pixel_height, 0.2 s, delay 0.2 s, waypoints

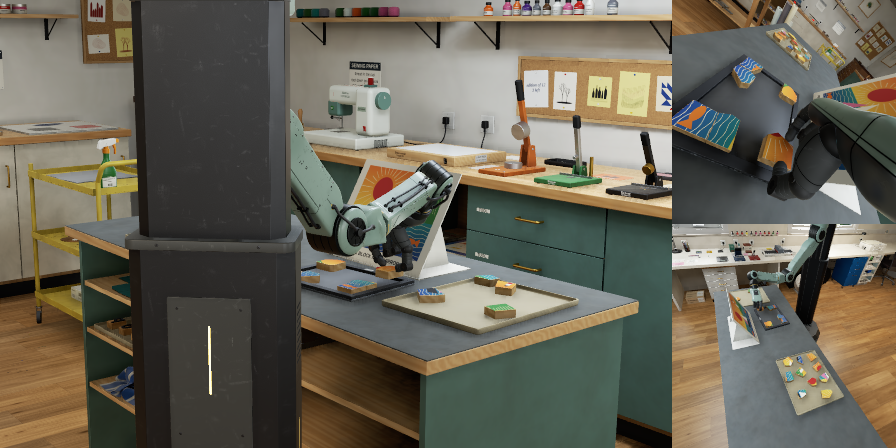R 132 560 2255, 2 100 3, -59 -1 81, 24, tips 22 26 130, 23 84 131, 8 54 76, -13 52 68. Base. Camera 599, 0 20 98, 100 0 0

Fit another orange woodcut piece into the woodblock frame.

R390273029500500500485t500507498i501491497m500500500r500499501
